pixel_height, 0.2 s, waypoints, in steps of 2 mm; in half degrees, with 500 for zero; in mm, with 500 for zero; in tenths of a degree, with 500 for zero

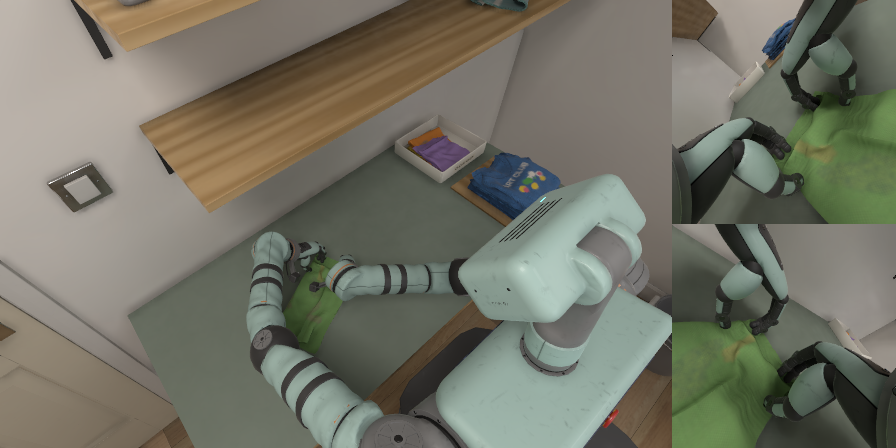R -37 926 546, -4 100 6, 12 -6 99, 30, tips 14 21 103, 18 63 105, 4 63 105. L -123 927 591, 7 100 1, -71 5 -71, 30, tips 12 -19 103, 18 -62 105, 4 -62 105. Base. Camera 1720, -5 78 62, 100 7 0

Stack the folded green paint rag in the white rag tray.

R344277395500500500510t498490501i500500500m500500500 L314264395500500500508t501507501i500499500m500499500 B500500500
